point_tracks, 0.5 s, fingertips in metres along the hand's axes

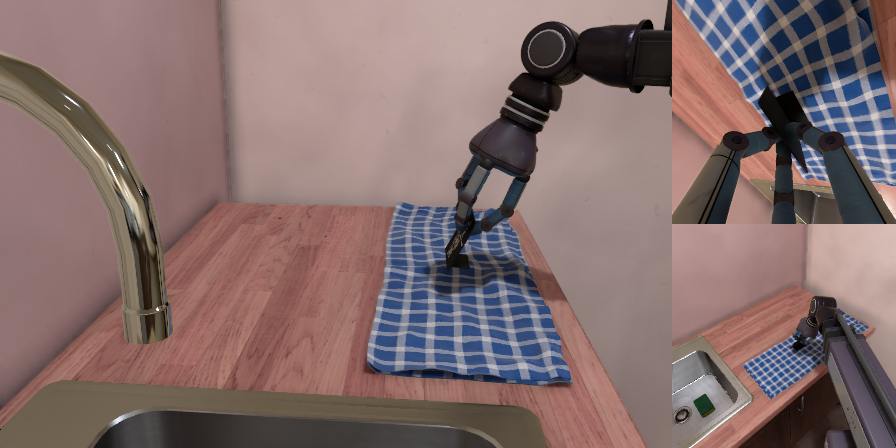R 181 -2 896, -40 86 32, 35 46 -82, 0, tips 0 -7 146, 8 5 147, -6 3 146. Camera 369, -1 -95 -30
0: (507.1, 143.3, 0.858)
1: (461.7, 217.9, 0.904)
2: (469.1, 224.6, 0.888)
3 thumb: (0.000, -0.007, 0.146)
4 index: (0.008, 0.005, 0.147)
5 middle: (-0.006, 0.003, 0.146)

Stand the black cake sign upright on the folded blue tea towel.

0: (505.6, 164.2, 0.866)
1: (460.7, 237.1, 0.913)
2: (468.0, 244.1, 0.897)
3 thumb: (0.001, 0.002, 0.142)
4 index: (-0.007, -0.006, 0.137)
5 middle: (0.007, 0.001, 0.140)
